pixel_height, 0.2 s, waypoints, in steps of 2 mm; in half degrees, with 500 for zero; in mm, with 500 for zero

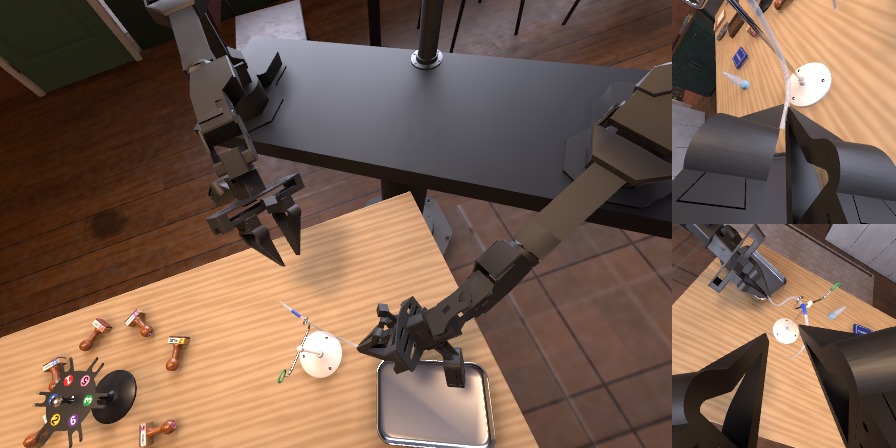R -149 443 164, 28 68 -67, -58 -43 -69, 30. L -46 597 36, -80 54 -27, 26 72 65, 3. Camera 1495, -14 90 42, 99 16 0

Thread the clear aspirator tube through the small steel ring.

R285253526500500500500 L363348449500500500497
